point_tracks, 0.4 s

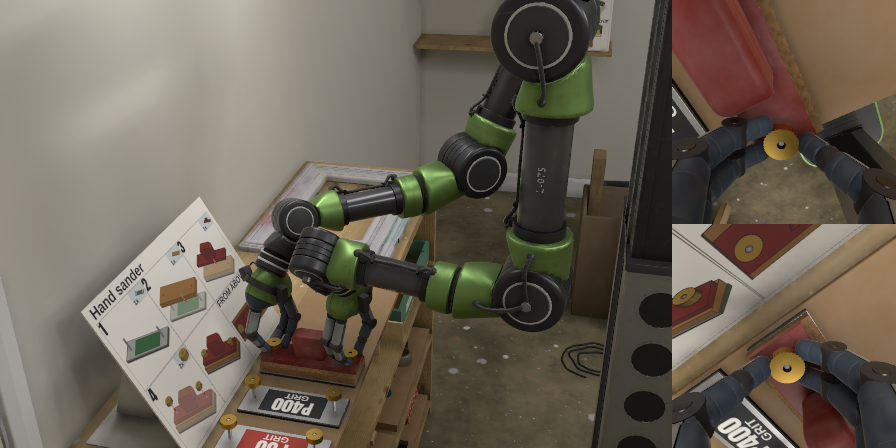R -114 215 1490, 4 89 45, 72 -33 61, 17, tips 0 -17 144, 12 17 146, -12 17 146. L 26 227 1456, 3 89 45, 73 -33 60, 19, tips 0 18 145, 12 -17 146, -12 -18 147. Base. Camera 1781, -3 -89 -45
0: (267.2, 284.1, 1.437)
1: (264.2, 345.2, 1.479)
2: (279.9, 336.7, 1.502)
3: (0.000, -0.017, 0.144)
4: (0.012, 0.017, 0.146)
5: (-0.012, 0.017, 0.146)
10: (348.3, 293.1, 1.401)
11: (357.4, 346.0, 1.467)
12: (341.9, 355.2, 1.444)
13: (0.000, 0.018, 0.145)
14: (0.012, -0.017, 0.146)
15: (-0.012, -0.018, 0.147)
base: (0.000, 0.000, 0.000)

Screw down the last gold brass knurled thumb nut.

0: (267.9, 284.1, 1.435)
1: (268.0, 347.8, 1.470)
2: (277.2, 334.1, 1.508)
3: (0.000, -0.020, 0.144)
4: (0.012, 0.020, 0.146)
5: (-0.012, 0.020, 0.146)
10: (348.0, 292.7, 1.401)
11: (353.4, 342.8, 1.475)
12: (345.4, 357.7, 1.436)
13: (0.000, 0.022, 0.145)
14: (0.012, -0.021, 0.146)
15: (-0.012, -0.021, 0.147)
